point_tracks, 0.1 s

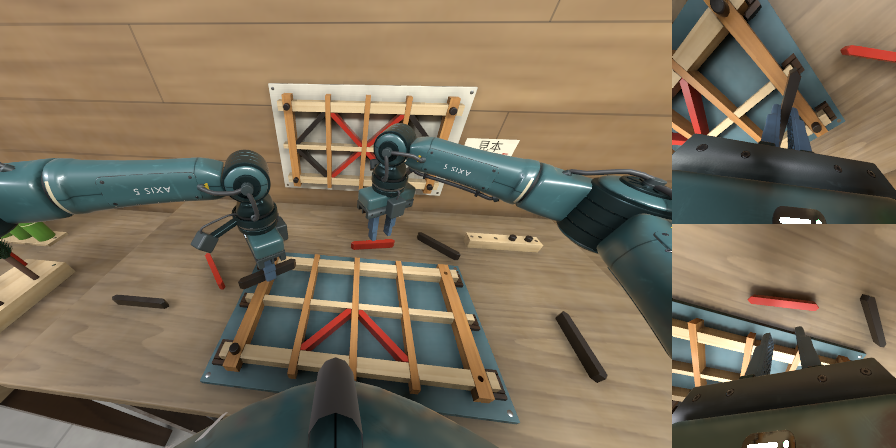R 105 19 530, 0 76 65, 91 -27 31, 31. L -136 95 452, -4 79 61, -53 -54 65, 11. Base. Head 0 40. Camera 439, 0 -77 -64
0: (386.7, 187.3, 0.452)
1: (369.8, 234.3, 0.522)
2: (388.3, 228.2, 0.538)
10: (257.1, 223.3, 0.378)
11: (265.1, 265.0, 0.462)
12: (270.3, 275.4, 0.442)
base: (0.000, 0.000, 0.000)
head: (-0.002, 0.698)

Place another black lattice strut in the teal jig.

0: (411.8, 185.3, 0.459)
1: (392.5, 232.6, 0.527)
2: (408.6, 225.4, 0.547)
10: (276.7, 221.8, 0.388)
11: (281.5, 265.1, 0.468)
12: (286.1, 271.1, 0.455)
head: (-0.004, 0.697)
